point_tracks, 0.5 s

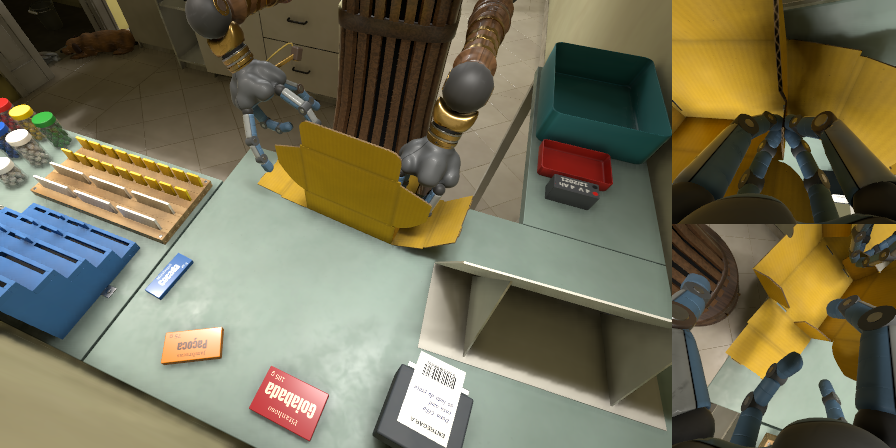R -107 -205 803, 47 67 58, -46 74 -49, 195, tips 0 -123 172, 86 0 180, 0 98 181, 15 0 144. L 152 -25 758, -25 73 63, 92 -2 40, 6, tips 0 13 178, 12 -1 179, 1 -13 179, -12 1 178. Base. Camera 1463, 1 -58 -82
0: (259.1, 90.5, 0.734)
1: (312.1, 109.6, 0.856)
2: (263.6, 166.2, 0.751)
3: (0.000, -0.123, 0.172)
4: (0.086, 0.000, 0.180)
5: (0.000, 0.098, 0.181)
6: (0.015, 0.000, 0.144)
10: (426.1, 166.7, 0.682)
11: (408.1, 211.8, 0.763)
12: (398.4, 211.9, 0.753)
13: (0.000, 0.013, 0.178)
14: (0.012, -0.001, 0.179)
15: (0.001, -0.013, 0.179)
16: (-0.012, 0.001, 0.178)
base: (0.000, 0.000, 0.000)

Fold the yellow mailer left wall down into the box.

0: (263.2, 109.0, 0.770)
1: (316.5, 125.0, 0.883)
2: (269.9, 180.4, 0.776)
3: (0.000, -0.135, 0.166)
4: (0.089, 0.000, 0.179)
5: (0.000, 0.101, 0.179)
6: (0.027, 0.000, 0.123)
10: (425.9, 167.3, 0.683)
11: (406.9, 212.2, 0.763)
12: (399.3, 212.3, 0.755)
13: (0.001, 0.008, 0.176)
14: (0.003, 0.003, 0.174)
15: (0.000, -0.004, 0.175)
16: (-0.009, -0.002, 0.177)
